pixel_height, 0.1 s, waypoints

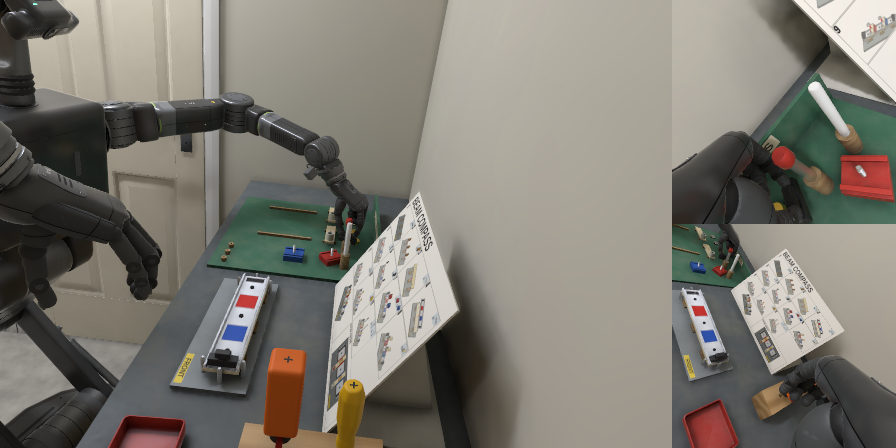R -218 281 388, 0 100 0, 84 0 54, 64, tips 14 7 124, 21 86 126, 4 87 126, -13 87 122, -27 89 109. L 92 530 1075, 0 100 0, -92 0 39, 10, tips 15 -29 125, 15 -65 126, 6 -44 68, -10 -40 61, -21 -40 55. Base. Camera 593, 5 43 90, 99 -11 0

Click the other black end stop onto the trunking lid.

R092285312500500500501t500500500i500500500m500501500r500501500l500500500 L348201153501499500490t501485496i502515496m500500496r500499496l500499497 B500500500
